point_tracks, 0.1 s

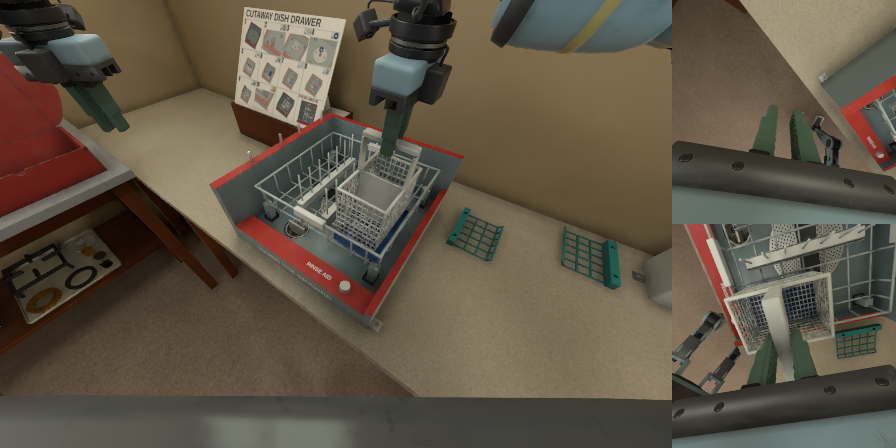R 89 -128 359, -3 62 78, 59 -62 52, 17. L -402 -181 403, 0 65 76, 100 -2 1, 16. Base. Camera 501, 0 -65 -76
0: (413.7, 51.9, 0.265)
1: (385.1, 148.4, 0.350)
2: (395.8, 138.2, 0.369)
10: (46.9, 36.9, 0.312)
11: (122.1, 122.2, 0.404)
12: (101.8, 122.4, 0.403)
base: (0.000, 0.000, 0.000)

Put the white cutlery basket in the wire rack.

0: (410.6, 58.8, 0.271)
1: (385.6, 150.9, 0.358)
2: (393.9, 142.8, 0.373)
10: (46.7, 36.9, 0.312)
11: (121.9, 122.3, 0.403)
12: (101.5, 122.5, 0.403)
